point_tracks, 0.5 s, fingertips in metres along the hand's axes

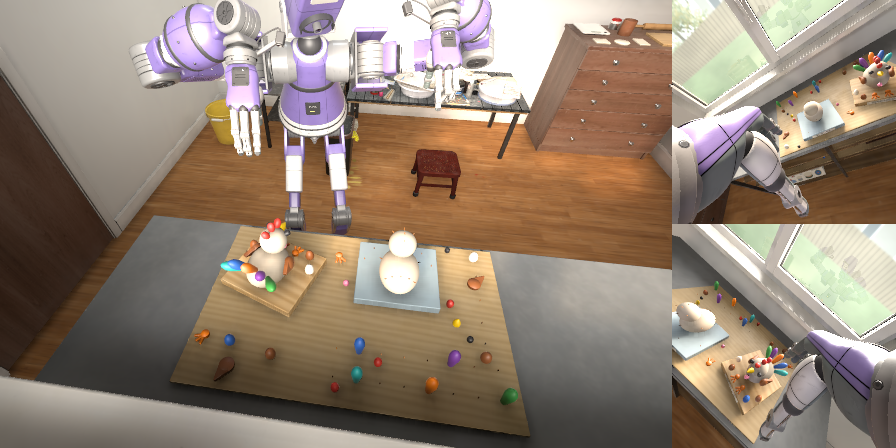R -172 -194 747, 0 70 72, 7 72 -69, 96, tips 15 -12 123, 21 106 124, 4 106 125, -13 107 122. L 237 -316 838, 0 70 72, -7 -72 69, 85, tips 15 12 123, 18 -105 124, 4 -70 116, -13 -75 119. Base. Camera 728, 0 -70 -72
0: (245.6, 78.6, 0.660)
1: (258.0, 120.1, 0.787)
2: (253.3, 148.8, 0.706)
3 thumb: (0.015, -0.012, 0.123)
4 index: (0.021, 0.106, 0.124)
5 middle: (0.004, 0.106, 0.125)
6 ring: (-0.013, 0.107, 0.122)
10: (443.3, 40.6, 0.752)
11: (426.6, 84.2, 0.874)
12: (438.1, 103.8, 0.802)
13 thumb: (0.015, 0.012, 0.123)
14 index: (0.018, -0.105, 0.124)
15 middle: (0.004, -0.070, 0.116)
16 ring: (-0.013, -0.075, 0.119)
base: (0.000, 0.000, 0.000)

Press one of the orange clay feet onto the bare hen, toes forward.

10: (443.3, 40.5, 0.752)
11: (427.3, 85.3, 0.870)
12: (437.3, 102.4, 0.806)
14 index: (0.015, -0.106, 0.124)
15 middle: (0.006, -0.043, 0.075)
16 ring: (-0.010, -0.040, 0.067)
